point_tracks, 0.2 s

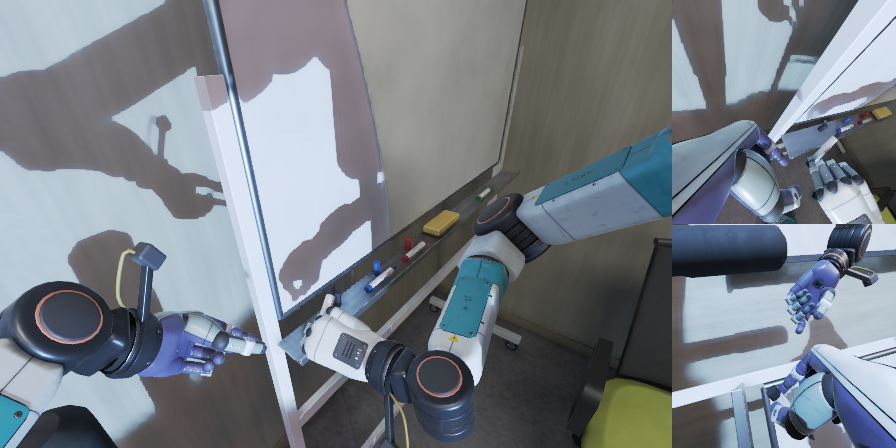R -31 189 509, -27 16 95, -87 -45 -17, 0, tips 15 34 121, 16 61 122, 7 33 71, -8 29 64, -17 31 57. L -114 161 420, 86 35 36, 43 -14 -89, 13, tips 15 -25 122, 15 -70 123, 6 -36 87, -9 -31 78, -18 -32 70. Camera 1419, -7 -88 -47
0: (336.5, 355.9, 0.395)
1: (321.7, 340.4, 0.511)
2: (310.9, 335.6, 0.507)
3: (0.015, 0.034, 0.121)
4: (0.016, 0.061, 0.122)
5: (0.007, 0.033, 0.071)
6: (-0.008, 0.029, 0.064)
7: (-0.017, 0.031, 0.057)
10: (156.2, 320.7, 0.376)
11: (253.3, 344.4, 0.405)
12: (248.7, 339.3, 0.435)
13: (0.015, -0.025, 0.122)
14: (0.015, -0.070, 0.123)
15: (0.006, -0.036, 0.087)
16: (-0.009, -0.031, 0.078)
17: (-0.018, -0.032, 0.070)

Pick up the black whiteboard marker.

0: (343.3, 374.3, 0.386)
1: (319.8, 346.8, 0.501)
2: (308.8, 343.2, 0.495)
3: (0.015, 0.042, 0.119)
4: (0.017, 0.054, 0.120)
6: (-0.008, 0.029, 0.063)
7: (-0.016, 0.031, 0.058)
10: (156.2, 320.7, 0.376)
11: (253.4, 344.3, 0.405)
12: (248.8, 339.2, 0.435)
17: (-0.018, -0.033, 0.071)
